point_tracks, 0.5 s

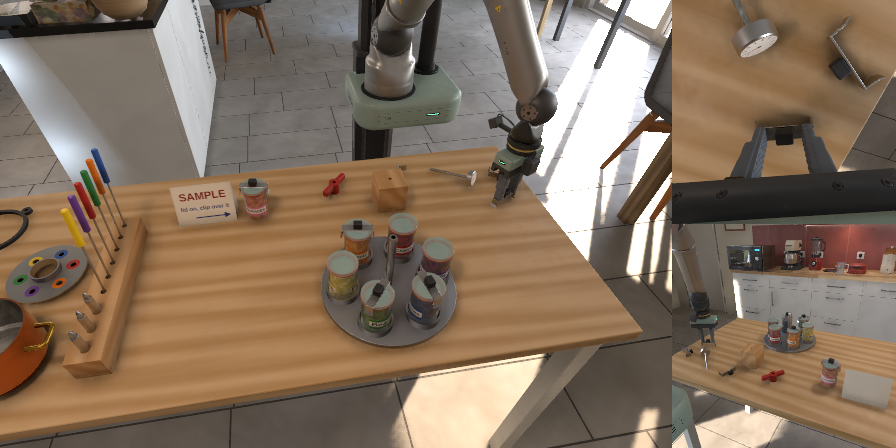R 413 -81 975, 2 71 70, 84 -39 38, 37. Base. Camera 667, -2 -71 -70
0: (520.0, 148.0, 0.890)
1: (497.0, 194.0, 0.964)
2: (512.9, 185.5, 0.985)
base: (0.000, 0.000, 0.000)

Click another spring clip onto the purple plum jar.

0: (519.9, 148.0, 0.891)
1: (501.1, 191.7, 0.970)
2: (508.8, 187.6, 0.980)
